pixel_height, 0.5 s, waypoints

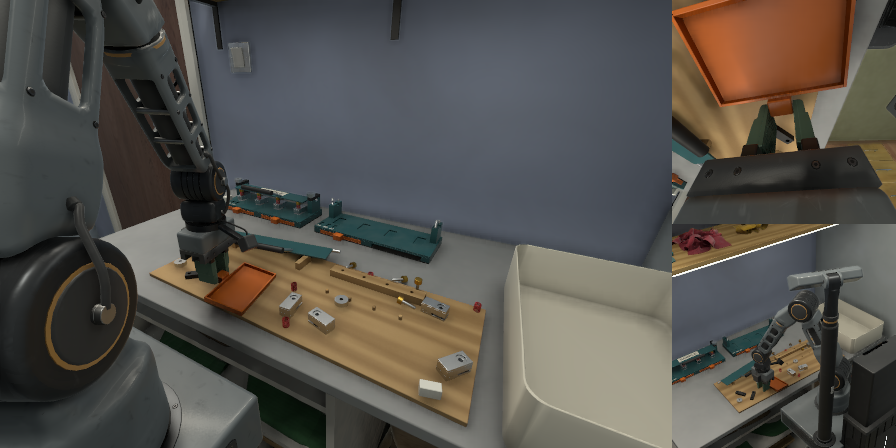R -239 336 508, -3 100 1, -30 0 -95, 24. Base. Camera 377, 0 41 91, 100 -1 0

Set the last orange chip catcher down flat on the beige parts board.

R213277027501500504497 B500500500
